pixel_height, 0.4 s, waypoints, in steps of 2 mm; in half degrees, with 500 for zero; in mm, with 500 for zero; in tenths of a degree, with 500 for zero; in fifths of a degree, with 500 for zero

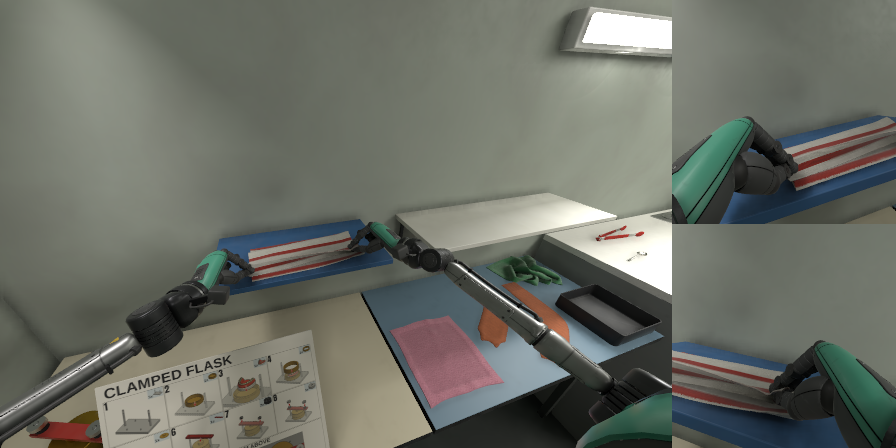R 50 369 550, -69 65 32, -19 -59 78, 0, tips 15 42 124, 25 48 125, 6 48 126, -10 43 56, -22 42 51. L -210 369 449, 39 66 65, 27 59 -76, 0, tips 14 -46 123, 23 -44 124, 6 -50 127, -10 -43 56, -22 -42 51. Base. Head -17 28. Camera 1537, 0 48 88, 100 0 0

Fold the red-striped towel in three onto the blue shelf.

R354246585500500500500t506538478i492480489m497480486r500500500l500500501 L246271584500500500500t506466479i494515491m497521485r500500500l501501501 B500500500
